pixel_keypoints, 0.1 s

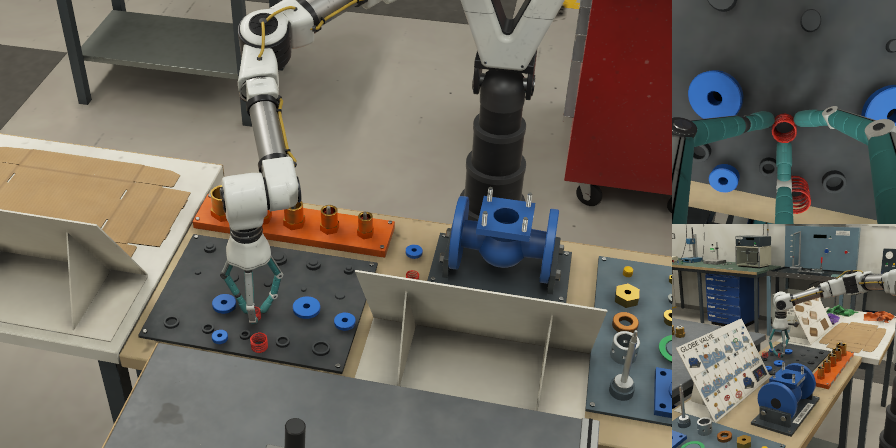R -160 173 2012, 2 76 65, 87 30 -38, 23, tips 0 -17 199, 15 9 199, -15 9 199. Base. Camera 1445, -2 -76 -65

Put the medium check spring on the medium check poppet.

R414562500413626498423633502t500504499i495497498m505497498 B500500500
